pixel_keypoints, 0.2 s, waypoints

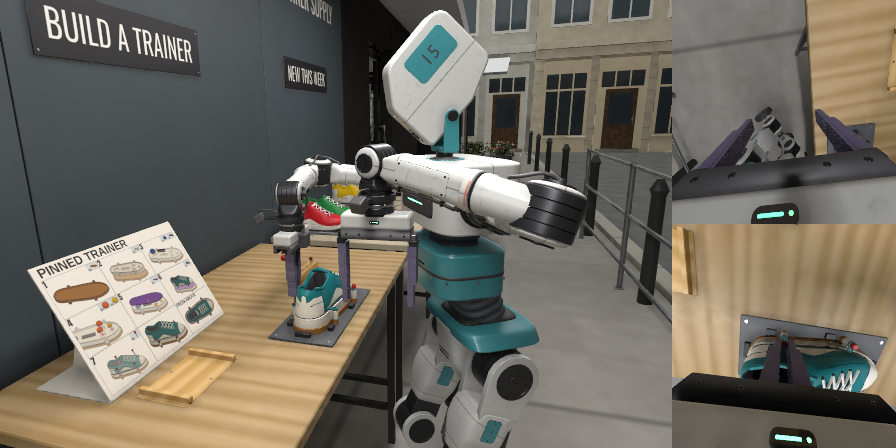R -109 175 1181, 3 97 23, 30 -23 93, 11. L 81 140 861, 3 97 22, -95 -3 30, 115. Base. Camera 526, -3 -97 -23

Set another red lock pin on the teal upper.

R456537502455606496461597507 L540517500 B500500500
